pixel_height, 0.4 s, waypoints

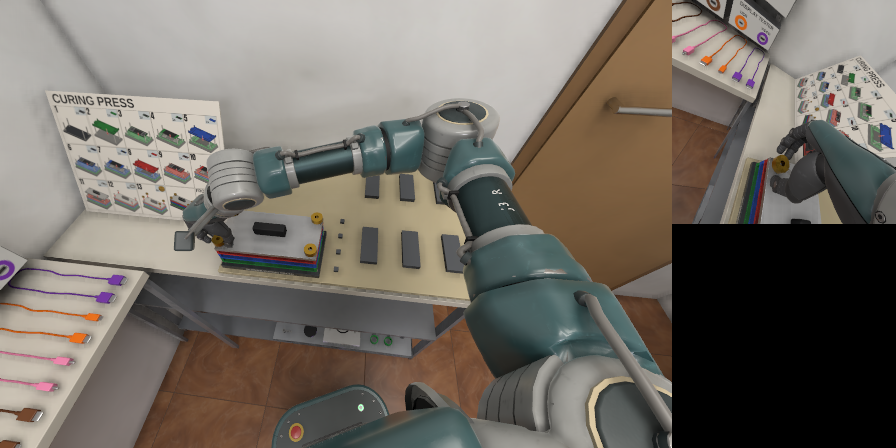R -246 460 301, 0 100 1, -92 0 39, 31, tips 14 23 125, 24 71 126, 6 69 125, -10 41 58, -22 41 52. Base. Head -17 53. Camera 569, 0 80 59, 100 0 0

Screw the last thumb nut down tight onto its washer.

R218237110500430500499t501501500i500500500m500500501r500499505l501497505 B500500500 E500500
